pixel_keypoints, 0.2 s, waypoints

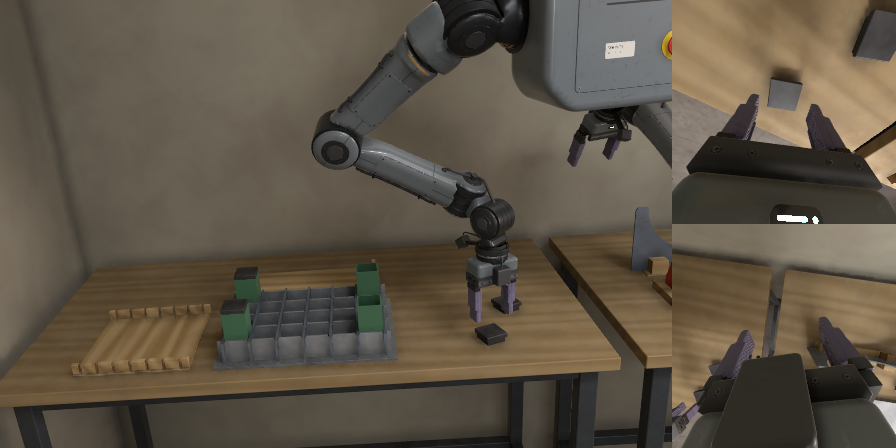R 640 -170 1641, -4 71 71, 95 -19 25, 94. L 330 184 1386, 7 94 35, 93 -19 31, 68. Base. Camera 742, -8 -94 -34

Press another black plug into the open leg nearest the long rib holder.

L654559503
